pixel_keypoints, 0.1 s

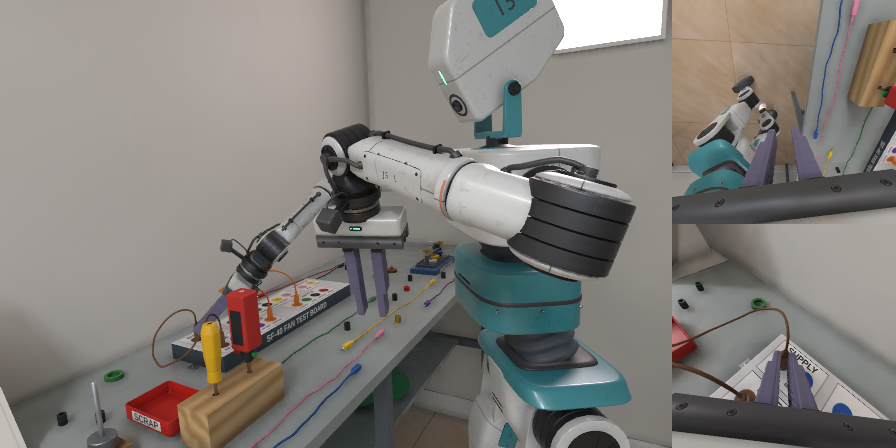R -320 245 1087, -67 74 7, -8 -16 98, 11. L 59 130 730, 16 89 43, -94 0 35, 24. Base. Camera 1324, -6 -98 -17

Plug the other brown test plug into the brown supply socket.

R397606502365665508367659498 L525523500522619500548622500 B500500500
